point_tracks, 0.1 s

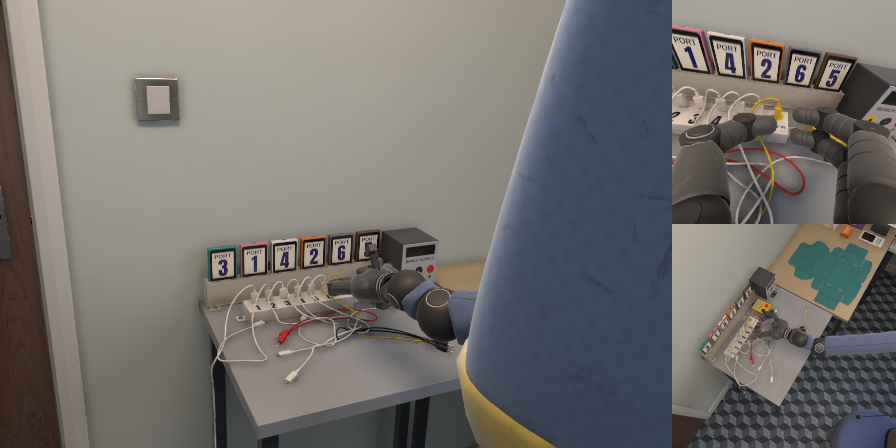R 38 126 1287, -35 2 94, 92 -17 35, 16, tips 0 -20 159, 15 19 160, -15 18 160. Base. Camera 602, 4 -95 -31
0: (374.1, 283.2, 1.175)
1: (344.7, 280.7, 1.281)
2: (359.2, 277.3, 1.294)
3: (0.000, -0.020, 0.159)
4: (0.015, 0.019, 0.160)
5: (-0.015, 0.018, 0.160)
base: (0.000, 0.000, 0.000)

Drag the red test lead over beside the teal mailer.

0: (371.9, 266.0, 1.158)
1: (348.0, 277.3, 1.265)
2: (363.7, 275.9, 1.275)
5: (-0.015, 0.019, 0.160)
